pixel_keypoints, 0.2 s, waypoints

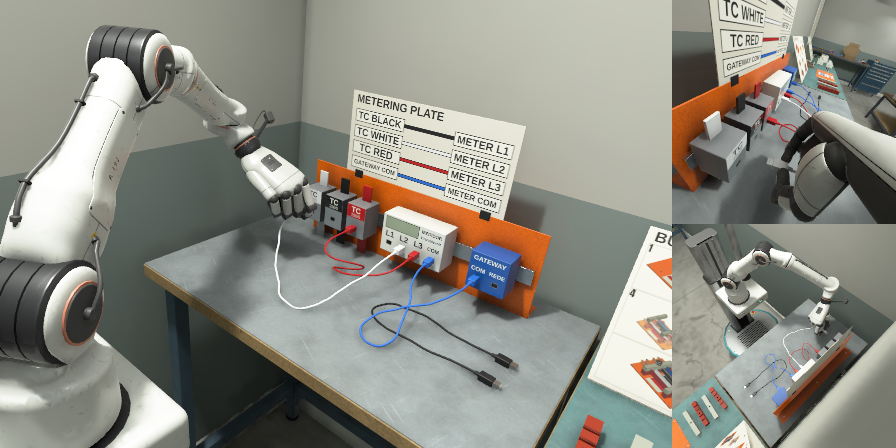R -101 -19 1211, 14 76 63, 77 32 -56, 2, tips 24 50 154, 26 82 157, 9 64 89, -14 61 80, -31 59 73. Base. Camera 596, 8 -90 -42

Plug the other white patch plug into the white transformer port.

R450433524458490521462492524t501510496i501489495m500500500r500500499l501500501 B500500500
